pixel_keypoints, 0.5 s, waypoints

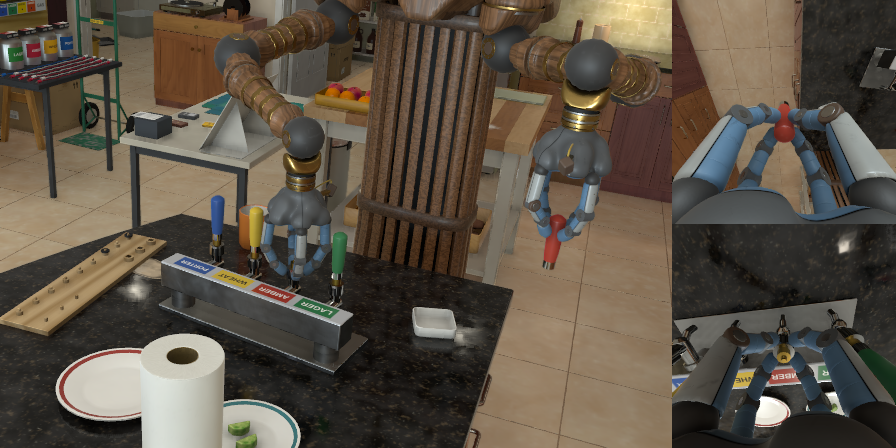R -86 90 1590, -8 91 40, 16 41 -90, 27, tips 0 -23 179, 23 0 179, 0 24 179, -24 0 179. L 384 5 1324, -8 91 40, -92 9 -38, 22, tips 0 21 178, 21 1 179, 0 -20 178, -21 0 178. Base. Camera 860, 8 -91 -40

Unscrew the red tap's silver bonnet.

R462483500461554503455570497t500495500i504500499m500504499r496500500 L732405500711503502725501498t498488494i485498492m500521488r513500494 B500500500
